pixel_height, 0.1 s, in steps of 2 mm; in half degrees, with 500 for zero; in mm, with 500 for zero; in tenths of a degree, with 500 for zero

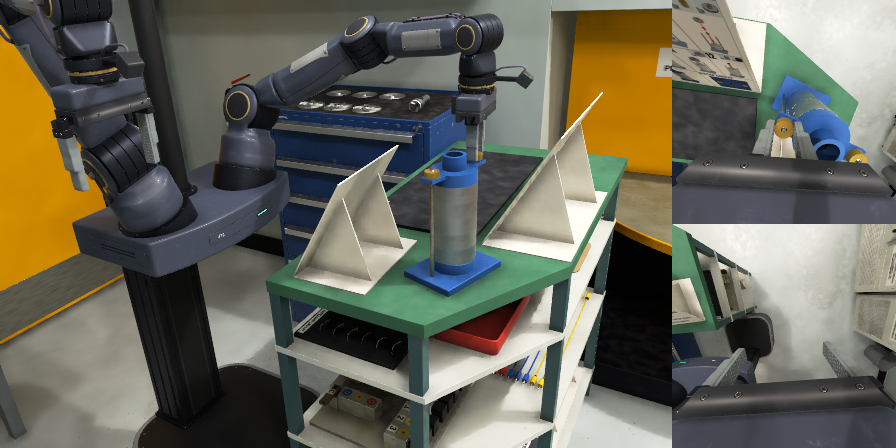R -323 236 756, 0 100 0, -54 0 -84, 110. L 250 359 1084, 0 100 0, -49 0 -87, 26. Base. Camera 1453, -3 42 91, 100 7 0

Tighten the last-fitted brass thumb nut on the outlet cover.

R117166609500500500500 L474151547500446500515 B500500500
